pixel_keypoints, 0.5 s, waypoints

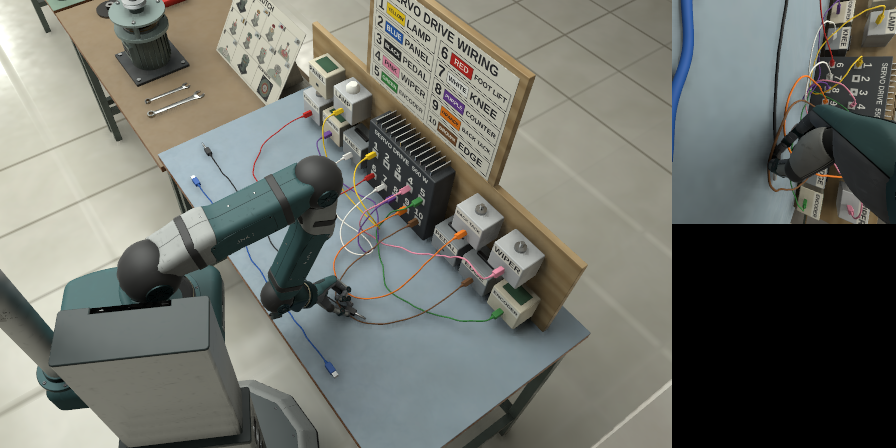R 29 212 1514, 68 61 41, 30 -74 61, 5, tips 15 31 124, 16 59 125, 7 43 74. Base. Camera 2158, 0 -59 -80

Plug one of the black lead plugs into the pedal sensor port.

R491582500522628501524619497t502516495i503485494m500500495 B500500500
